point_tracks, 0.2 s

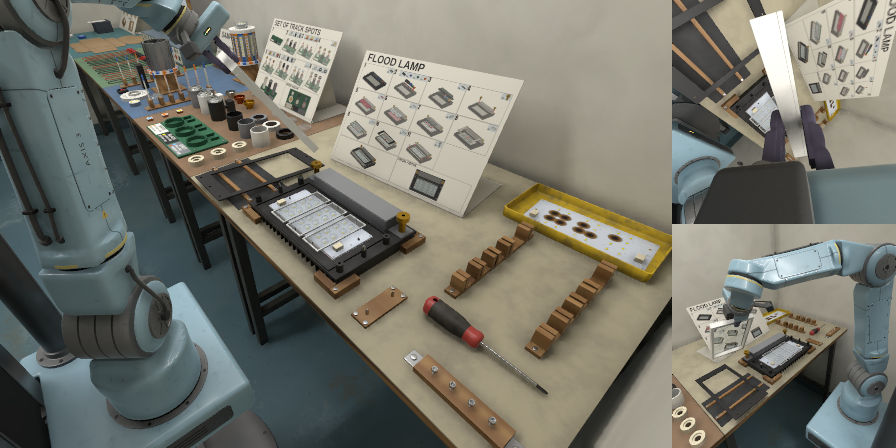R -227 -326 760, 60 43 67, 68 -72 -14, 17. Base. Camera 499, -3 -79 -61
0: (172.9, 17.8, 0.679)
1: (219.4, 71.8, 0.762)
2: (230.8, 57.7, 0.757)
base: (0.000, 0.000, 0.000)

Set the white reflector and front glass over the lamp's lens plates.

0: (178.5, 9.6, 0.663)
1: (229.3, 63.4, 0.736)
2: (235.8, 55.7, 0.730)
